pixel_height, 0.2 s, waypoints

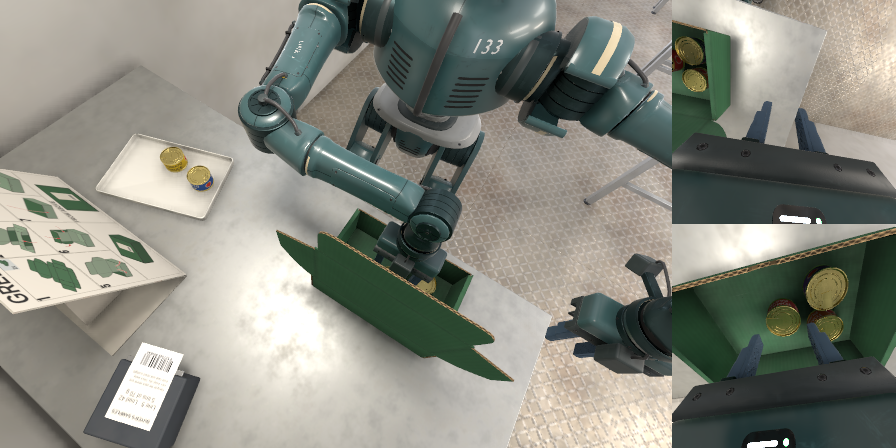R 152 596 181, -7 99 -12, 85 0 -53, 63. L 390 490 46, 0 100 -1, 84 0 -54, 34. Base. Camera 670, 6 90 43, 100 -6 0

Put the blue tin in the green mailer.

R389261116500500500500 L567341181
